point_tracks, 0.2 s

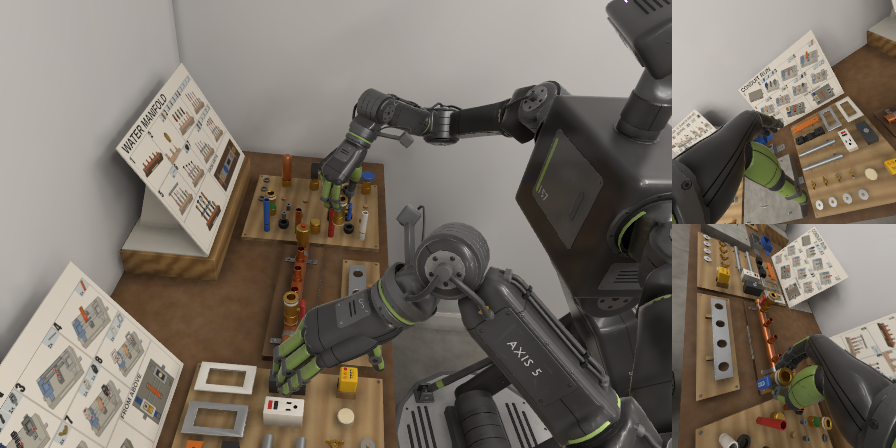R 11 -48 1101, -7 76 65, -68 44 -59, 20, tips 15 28 124, 24 62 125, 6 63 125, -10 43 56, -22 42 51. L -5 175 608, -7 77 64, 99 1 11, 96, tips 15 12 123, 21 -106 124, 4 -106 125, -13 -107 122, -28 -104 102. Base. Camera 1635, 8 -77 -64
0: (344.4, 156.4, 1.023)
1: (345.8, 198.2, 1.112)
2: (333.8, 205.5, 1.089)
3: (0.015, 0.028, 0.124)
4: (0.024, 0.062, 0.125)
5: (0.006, 0.063, 0.125)
6: (-0.010, 0.043, 0.056)
7: (-0.022, 0.042, 0.051)
10: (338.7, 299.2, 0.532)
11: (377.1, 362.8, 0.615)
12: (284.0, 365.2, 0.602)
13: (0.015, 0.012, 0.123)
14: (0.021, -0.106, 0.124)
15: (0.004, -0.106, 0.125)
16: (-0.013, -0.107, 0.122)
17: (-0.028, -0.104, 0.102)
base: (0.000, 0.000, 0.000)

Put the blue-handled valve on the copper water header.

0: (333.8, 167.4, 0.985)
1: (333.6, 211.2, 1.070)
2: (325.7, 216.1, 1.055)
3: (0.017, 0.044, 0.119)
4: (0.022, 0.053, 0.122)
5: (0.005, 0.055, 0.122)
7: (-0.021, 0.042, 0.051)
10: (339.3, 299.6, 0.532)
11: (377.5, 363.0, 0.615)
12: (284.4, 365.4, 0.602)
